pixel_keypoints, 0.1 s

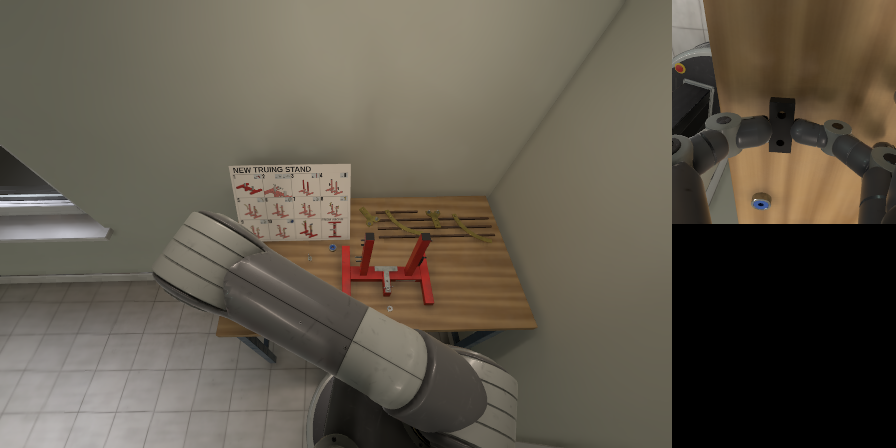R -229 283 949, 6 58 81, -3 -81 58, 15, tips 0 -22 158, 30 101 173, 0 16 160, -30 100 174. Base. Camera 981, 0 -55 -83

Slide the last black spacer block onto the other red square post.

R427587502442617498443609490t500505498i500494503m500493497r500495503 B500500500
